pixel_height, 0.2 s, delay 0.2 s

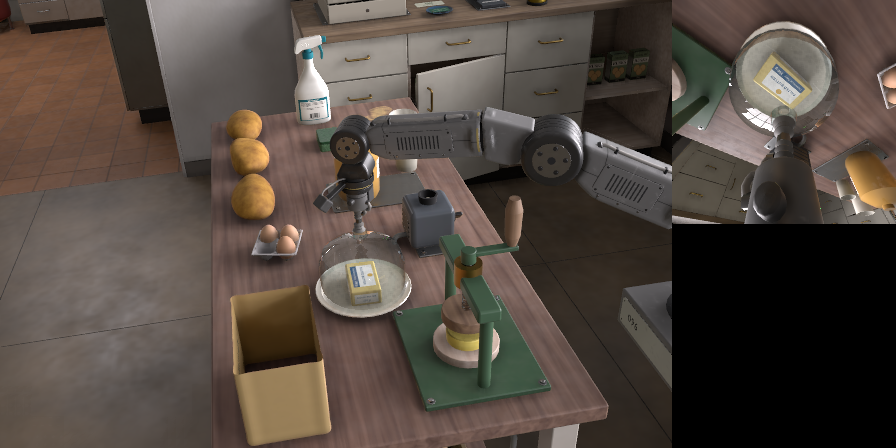R -11 755 1172, 0 100 0, -87 0 50, 40. Camera 908, -4 53 85, 100 8 0

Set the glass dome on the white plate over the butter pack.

R358227159500500501500
